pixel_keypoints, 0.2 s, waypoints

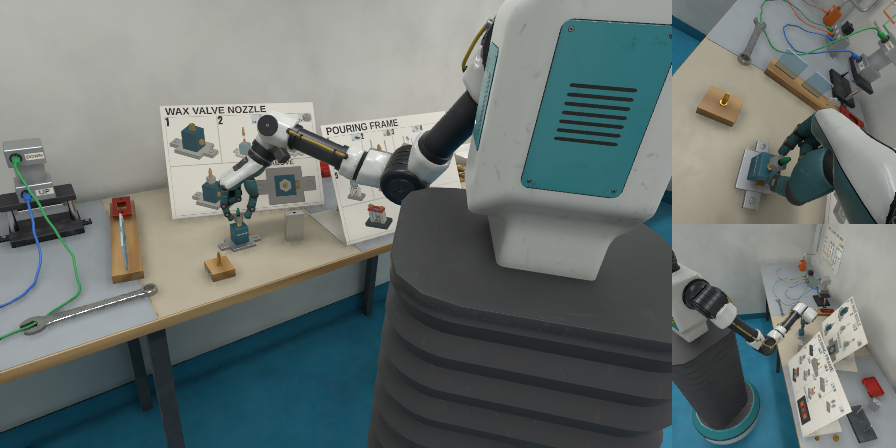R -229 -22 1040, -5 88 47, -94 12 -33, 14, tips 16 27 124, 15 66 126, 7 45 63, -10 42 56, -22 41 51. Base. Camera 1382, 5 -88 -47

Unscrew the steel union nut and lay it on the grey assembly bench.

R400414499411486492394484506t500500500i500500500m500499501r500500500l500500500 B500500500
